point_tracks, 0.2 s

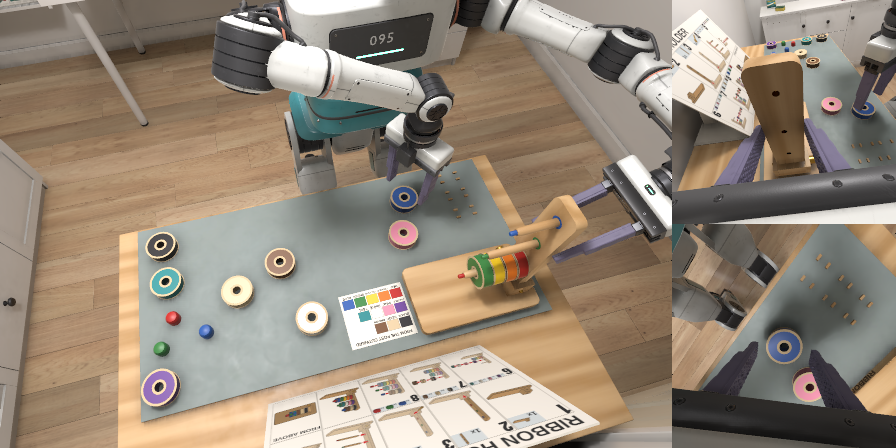R 158 -84 875, 1 48 88, 70 62 -35, 79. L 367 25 672, -79 46 40, -25 -85 47, 60. Base. Camera 799, -1 -48 -88
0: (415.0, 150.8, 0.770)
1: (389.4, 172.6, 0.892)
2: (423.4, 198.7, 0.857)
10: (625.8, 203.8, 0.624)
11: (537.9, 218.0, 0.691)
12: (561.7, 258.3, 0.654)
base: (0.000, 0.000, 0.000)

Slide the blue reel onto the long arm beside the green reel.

0: (413.7, 155.7, 0.783)
1: (388.7, 176.5, 0.905)
2: (422.1, 202.4, 0.870)
10: (625.7, 203.8, 0.624)
11: (539.2, 220.4, 0.689)
12: (560.1, 255.6, 0.656)
